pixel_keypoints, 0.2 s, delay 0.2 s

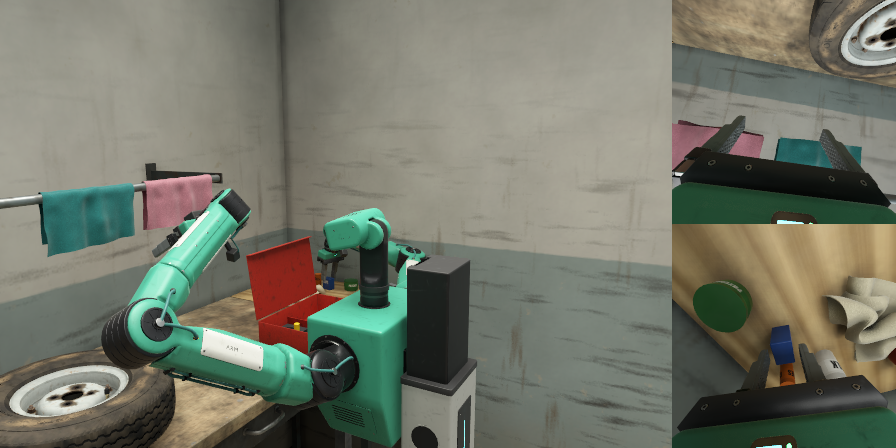R -31 220 2204, -12 94 33, -75 13 -65, 43. L -387 55 1282, -72 42 55, -53 16 -83, 110. Base. Camera 656, -2 -98 -17

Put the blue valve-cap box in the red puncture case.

R495543502497579502486585502 L371502500320541500362525500 B500500500
